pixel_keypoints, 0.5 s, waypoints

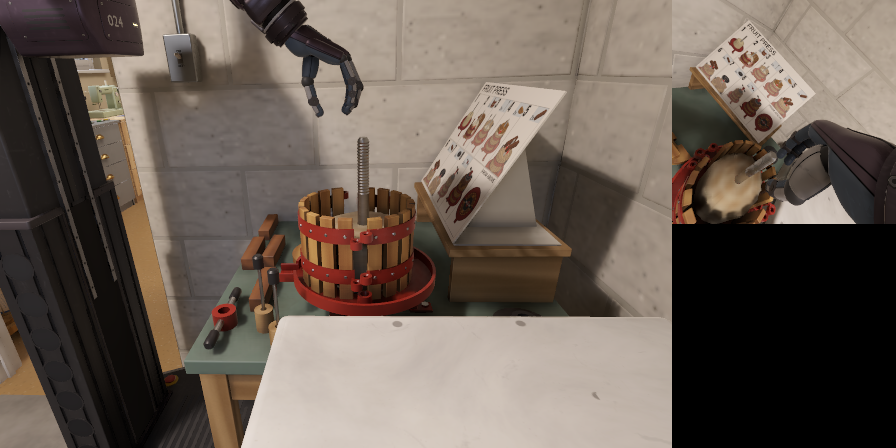R -5 -178 581, 10 92 38, 99 -14 8, 27, tips 12 19 104, 18 60 105, 3 59 105, -10 60 102, -24 62 92. Base. Camera 423, -3 -93 -38

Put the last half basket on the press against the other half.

R441277546446400546477388546t500500500m500500500l500500499 B500500500
